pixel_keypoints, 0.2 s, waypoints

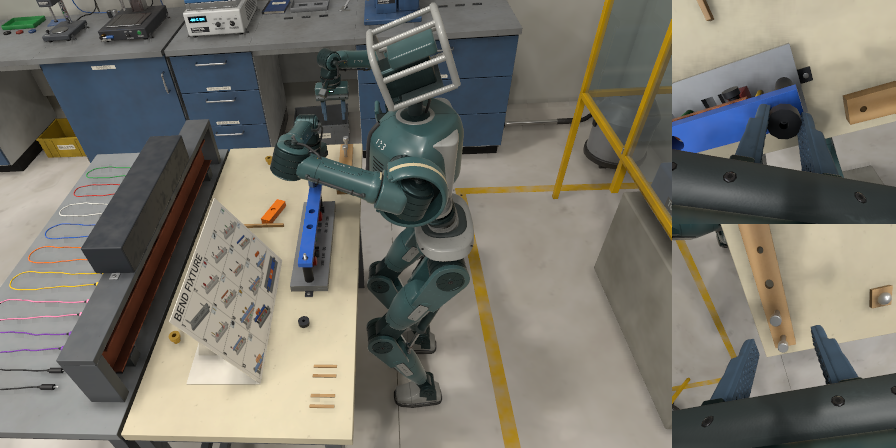R -4 -384 1732, 10 74 67, -99 3 11, 54. L -68 -143 1597, 9 74 67, 56 -59 58, 29. Base. Camera 1099, -9 -74 -67

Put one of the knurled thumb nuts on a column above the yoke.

R494291500 L474388501485426503473442498 B500500500
